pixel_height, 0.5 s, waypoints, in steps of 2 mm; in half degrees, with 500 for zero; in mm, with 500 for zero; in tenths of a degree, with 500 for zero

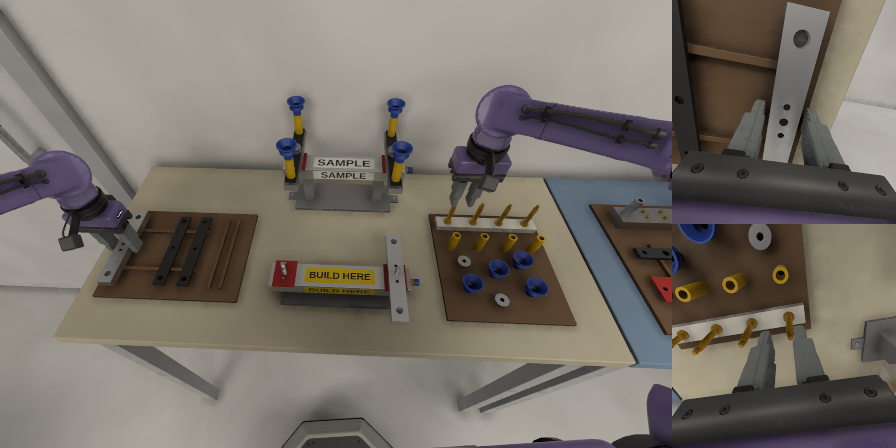R 271 503 455, 0 100 1, -100 0 4, 24. L -471 584 391, 0 100 0, -100 0 4, 42. Base. Camera 1463, 0 79 61, 100 0 0

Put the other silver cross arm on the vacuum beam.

R461198480500500500500 L122241443500500500458 B500500500
